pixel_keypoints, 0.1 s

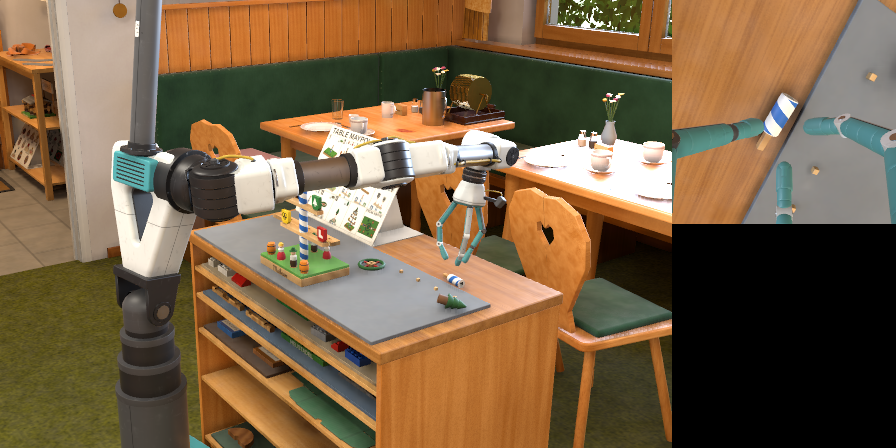R 308 88 2212, -18 96 22, -85 -4 -53, 42, tips 0 -28 200, 24 13 199, -24 14 199. Base. Camera 1628, 0 -95 -32

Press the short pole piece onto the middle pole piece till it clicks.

R629485499630552500609551498t500500500i500500500m499500500 B500498500
